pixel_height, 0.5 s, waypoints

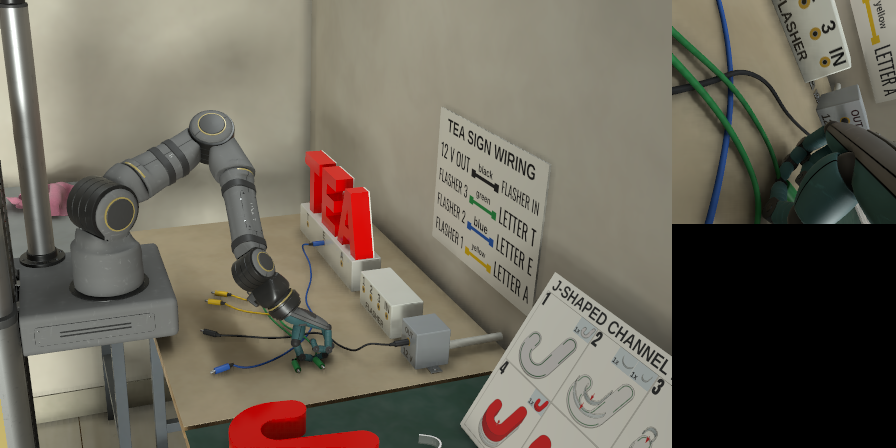R -20 840 1390, 10 94 -34, 96 0 29, 0, tips 14 30 90, 16 45 91, 6 36 58. Base. Camera 839, 1 37 93, 100 -2 0

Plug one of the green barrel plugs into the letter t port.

R315359005500500500501t501505498i501496498m500500497
